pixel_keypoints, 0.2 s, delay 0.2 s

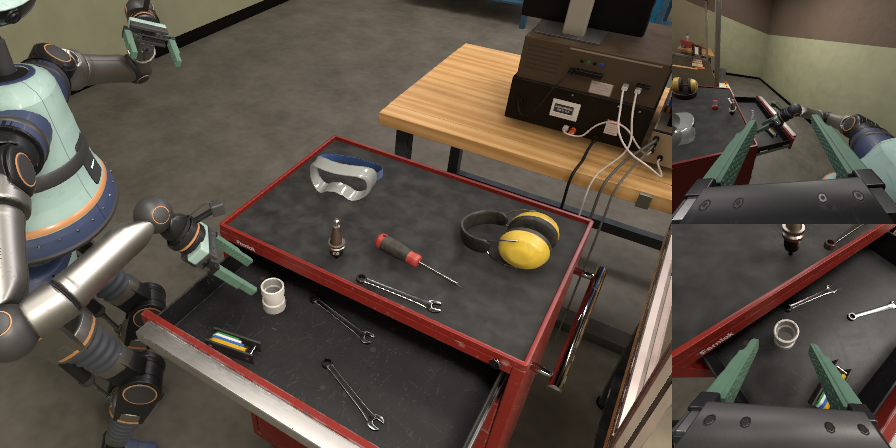R -176 100 1096, 63 51 59, 21 61 -76, 74. L -383 -355 1169, 38 67 -64, -84 -4 -54, 80. Camera 868, 0 -78 -63

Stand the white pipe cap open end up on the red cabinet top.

R381545522423566518429611523 L312213500
